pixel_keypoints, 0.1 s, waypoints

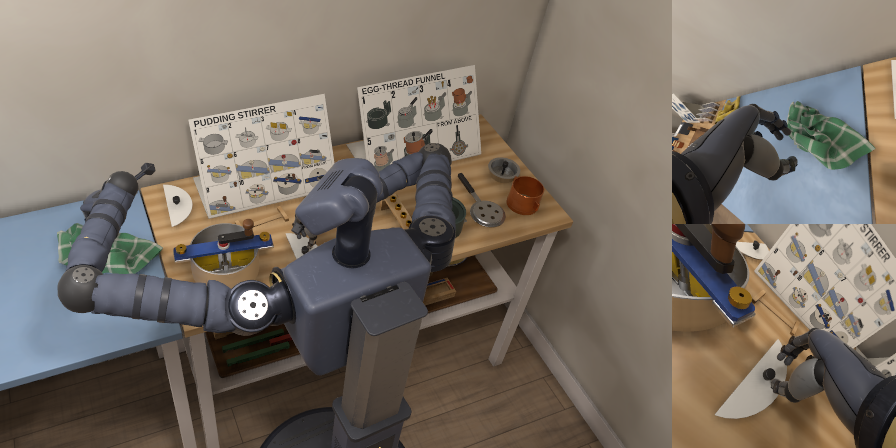R -85 43 1961, -6 69 72, -55 -63 55, 30, tips 15 24 125, 23 70 125, 6 69 125, -10 40 66, -21 39 59. L -583 -5 1784, -6 69 72, 83 43 -35, 35, tips 15 -22 124, 24 -72 125, 6 -72 125, -10 -40 66, -21 -40 59. Base. Camera 1520, 6 -69 -72

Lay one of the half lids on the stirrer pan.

R470478501473530502466515500t500500500i500500501m500500500r500500501l500500500 L265445500283504499266488501t500500500i500500500m500500500r500500500l500500500 B500500500
